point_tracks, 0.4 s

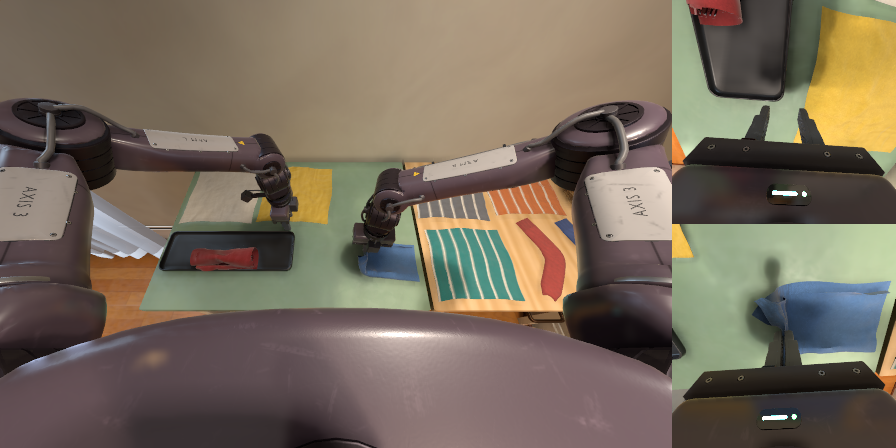R 98 76 704, -5 47 88, 100 9 1, 3. L -157 -12 738, 0 49 87, 0 -87 49, 40. Base. Head 0 60. Camera 1509, 0 -49 -87
0: (374.0, 230.2, 0.599)
1: (362.4, 246.9, 0.704)
2: (369.9, 247.5, 0.704)
10: (279.3, 198.1, 0.633)
11: (288.2, 211.7, 0.753)
12: (286.2, 227.6, 0.723)
base: (0.000, 0.000, 0.000)
head: (0.001, 1.051)

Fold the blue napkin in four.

0: (394.0, 229.5, 0.575)
1: (375.1, 244.5, 0.681)
2: (381.4, 245.4, 0.683)
10: (279.7, 198.2, 0.633)
11: (288.5, 211.8, 0.752)
12: (286.5, 227.6, 0.723)
head: (0.001, 1.049)
